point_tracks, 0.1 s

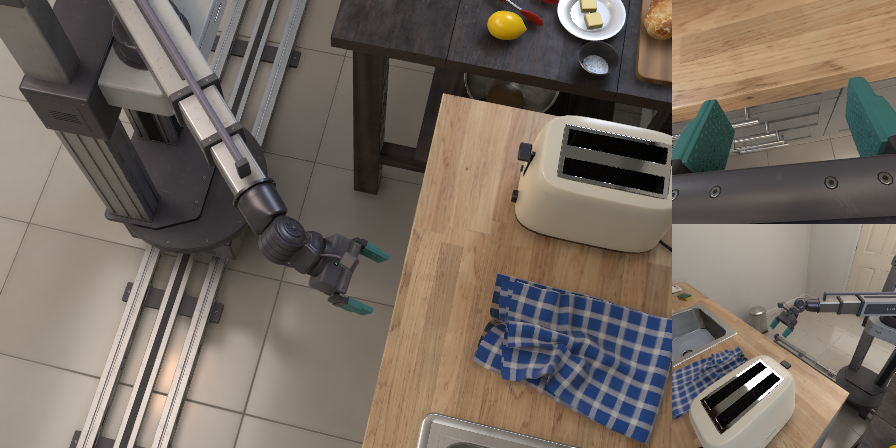R 62 105 1525, 84 42 34, -30 89 -36, 93. Camera 1648, -2 -38 -93
0: (312.8, 254.2, 1.484)
1: (378.6, 253.3, 1.545)
2: (360.5, 310.8, 1.505)

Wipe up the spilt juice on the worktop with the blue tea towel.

0: (297.9, 250.5, 1.488)
1: (363.4, 250.1, 1.552)
2: (345.0, 307.2, 1.511)
